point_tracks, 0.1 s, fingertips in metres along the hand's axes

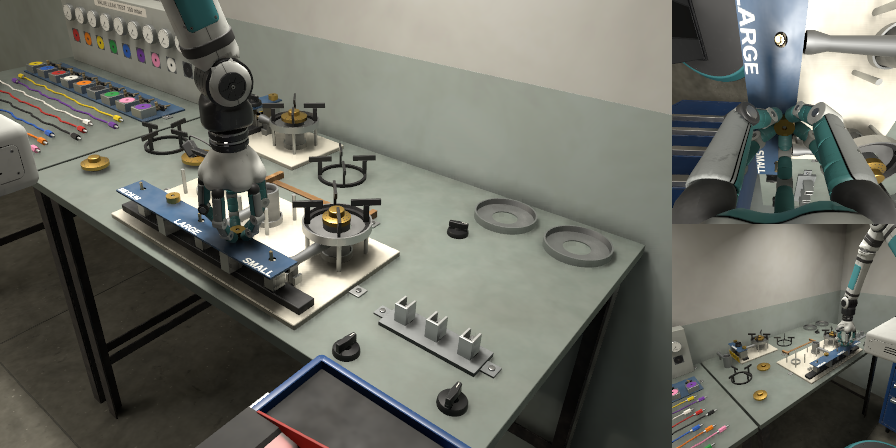R -163 9 973, -1 86 51, 100 3 -4, 19, tips 0 -17 147, 16 -6 146, 11 14 147, -9 15 146, -16 -5 146. Base. Camera 589, 0 -86 -51
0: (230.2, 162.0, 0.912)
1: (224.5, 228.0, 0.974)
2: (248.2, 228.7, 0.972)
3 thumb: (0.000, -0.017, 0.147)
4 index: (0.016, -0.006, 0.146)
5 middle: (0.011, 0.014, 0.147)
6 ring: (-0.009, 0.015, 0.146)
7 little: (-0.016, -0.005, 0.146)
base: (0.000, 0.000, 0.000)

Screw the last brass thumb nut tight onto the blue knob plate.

0: (231.3, 161.3, 0.912)
1: (231.0, 225.9, 0.978)
2: (243.8, 229.0, 0.969)
3 thumb: (0.000, -0.002, 0.138)
4 index: (-0.003, 0.002, 0.133)
5 middle: (-0.003, -0.006, 0.133)
6 ring: (0.002, -0.004, 0.132)
7 little: (0.004, 0.001, 0.133)
